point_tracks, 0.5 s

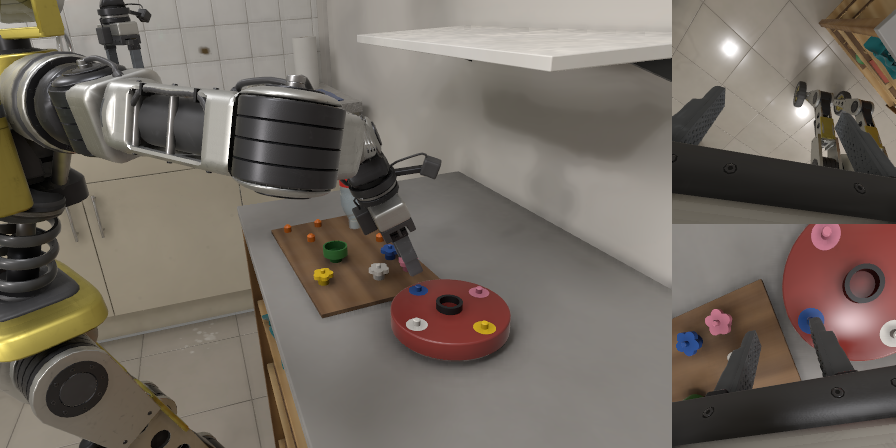R 112 52 787, 41 78 46, 18 43 -88, 49. L -500 -355 1215, 7 91 40, 73 23 -65, 110. Base. Camera 450, -7 -91 -40
0: (377.9, 193.9, 0.731)
1: (400.2, 245.8, 0.817)
2: (414.0, 267.6, 0.756)
10: (115.4, 22.0, 1.167)
11: (140.1, 76.7, 1.172)
12: (115.3, 74.4, 1.257)
base: (0.000, 0.000, 0.000)

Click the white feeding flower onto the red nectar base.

0: (374.5, 179.3, 0.790)
1: (381.4, 237.6, 0.871)
2: (384.7, 256.7, 0.808)
10: (115.4, 22.0, 1.167)
11: (140.1, 76.7, 1.172)
12: (115.3, 74.5, 1.257)
